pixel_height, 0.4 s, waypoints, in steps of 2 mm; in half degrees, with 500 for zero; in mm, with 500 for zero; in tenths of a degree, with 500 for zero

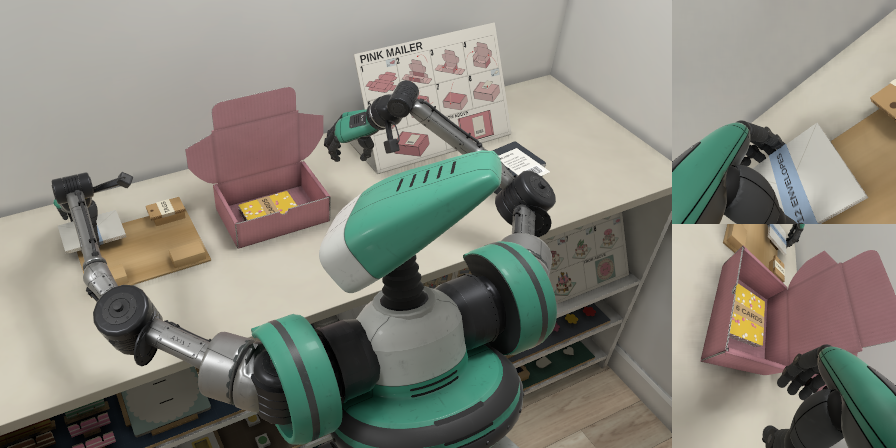R 51 948 1308, 2 94 34, -100 0 6, 44, tips 15 17 124, 21 76 125, 4 76 125, -13 77 121, -27 79 109. L -524 1053 1163, 0 100 0, 45 0 -90, 91, tips 15 9 124, 21 -96 126, 4 -99 125, -13 -97 121, -28 -95 107. Base. Camera 1890, 1 66 75, 100 -2 0

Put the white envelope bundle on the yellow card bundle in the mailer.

R349155471t499500500i500500500r500500500 L087220431500500500482t500485503i500513500m500508500r500504500l500505502
